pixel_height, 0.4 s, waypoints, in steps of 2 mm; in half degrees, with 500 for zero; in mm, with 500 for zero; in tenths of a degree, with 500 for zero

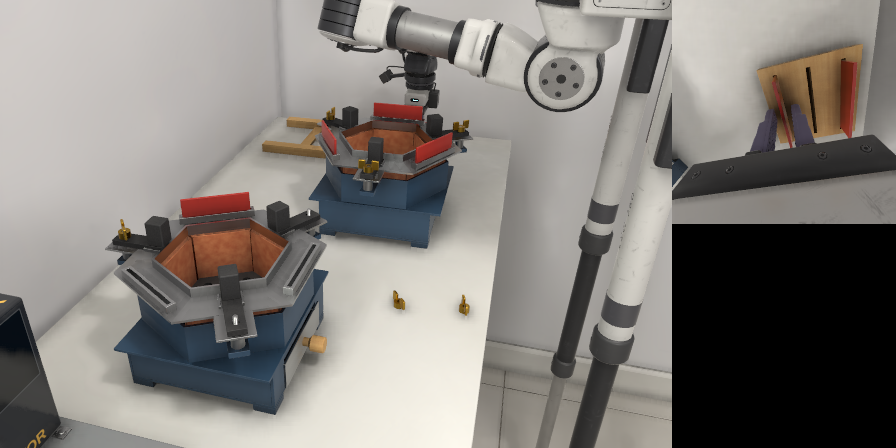R 188 555 1383, 0 100 0, 29 0 96, 22. Base. Camera 1369, 0 50 87, 100 0 0

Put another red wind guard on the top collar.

R415135407501500501481 B500500500
